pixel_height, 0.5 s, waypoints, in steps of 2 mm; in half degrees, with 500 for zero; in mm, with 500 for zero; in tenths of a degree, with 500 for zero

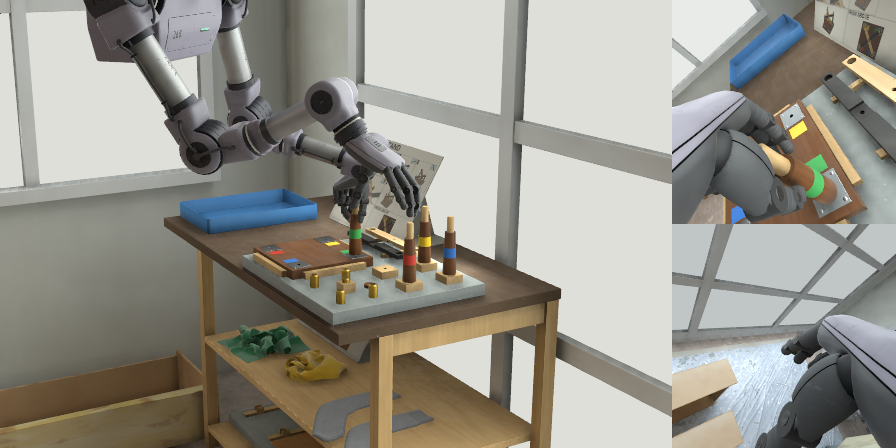R 88 481 1869, 0 100 0, 94 0 -35, 96, tips 15 -12 123, 26 105 124, 5 106 125, -16 106 122, -40 102 103. L 48 707 2640, -1 100 0, 50 0 -86, 35, tips 15 -22 124, 23 -72 125, 5 -71 125, -11 -40 66, -27 -37 59. Base. Camera 1716, 0 27 96, 100 0 0

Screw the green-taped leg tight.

R383204618 L354215504500500500485t500493500i500508500m500508500r500499499l500500500 B500500500
